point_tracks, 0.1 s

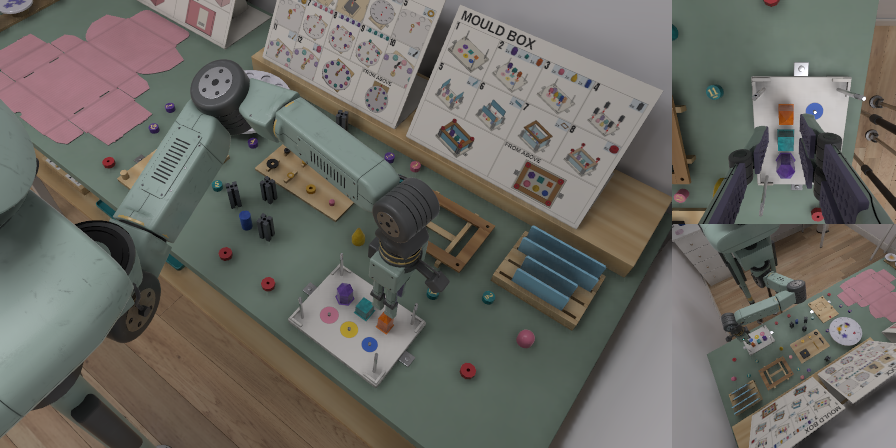R 97 124 968, 1 58 81, -63 64 -45, 31. Base. Camera 987, 0 -58 -81
0: (397.1, 258.2, 0.871)
1: (399.8, 285.2, 0.980)
2: (382.5, 305.8, 0.957)
base: (0.000, 0.000, 0.000)

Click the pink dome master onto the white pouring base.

0: (426.9, 258.3, 0.862)
1: (429.0, 281.7, 0.975)
2: (405.9, 310.3, 0.943)
